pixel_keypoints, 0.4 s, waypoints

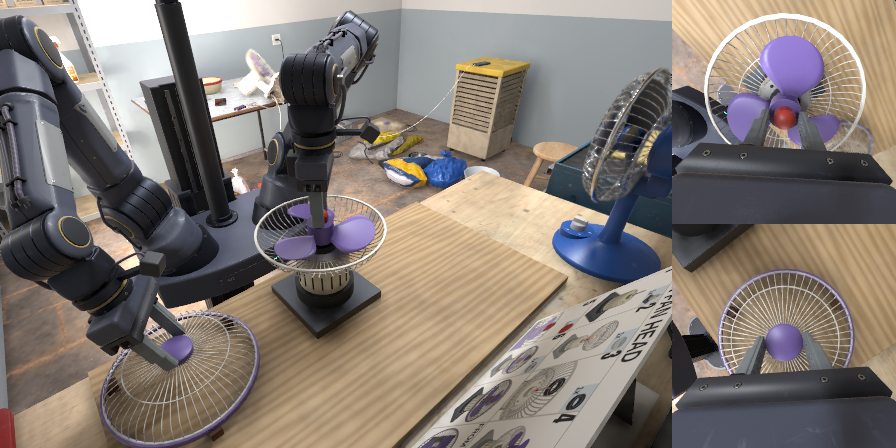R -252 186 570, 41 72 56, 15 55 -82, 51. L -28 -19 650, 4 82 56, -8 57 -82, 39. Base. Camera 565, -4 -83 -56

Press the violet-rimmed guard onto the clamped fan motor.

R279608499340656493332705506 L478386500496490514471474487 B500500500
